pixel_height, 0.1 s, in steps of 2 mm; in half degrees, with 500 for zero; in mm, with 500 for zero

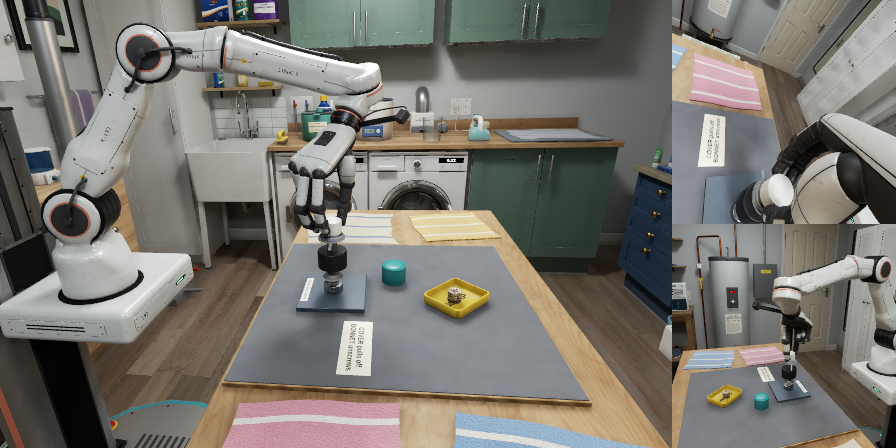R -22 288 782, -1 100 1, -66 0 -75, 38, tips 22 33 177, 34 93 178, 9 92 178, -14 61 80, -31 59 72. Camera 1331, -1 35 94, 100 3 0

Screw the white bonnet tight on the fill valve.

R328221521500461500504t499498500i500504500m500504500r500500500l501499500
